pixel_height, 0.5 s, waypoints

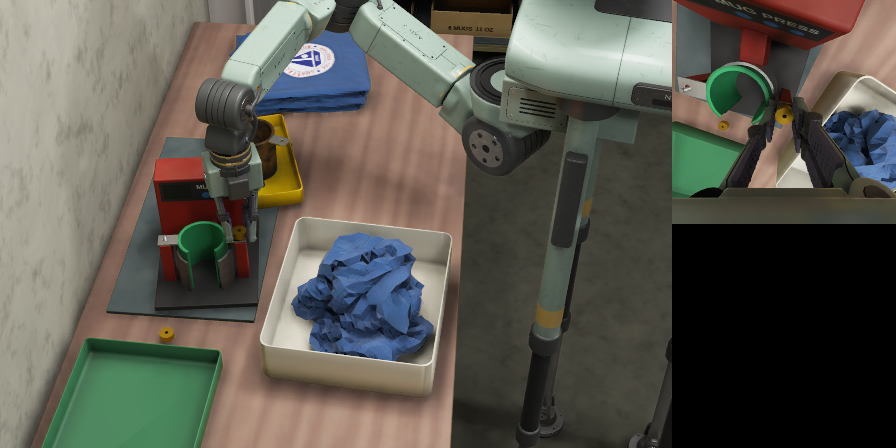R -182 1227 1311, 0 100 0, 96 0 29, 21. Base. Camera 1354, -1 68 73, 100 2 0

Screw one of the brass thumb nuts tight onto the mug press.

R238226127500502500512 B500500500
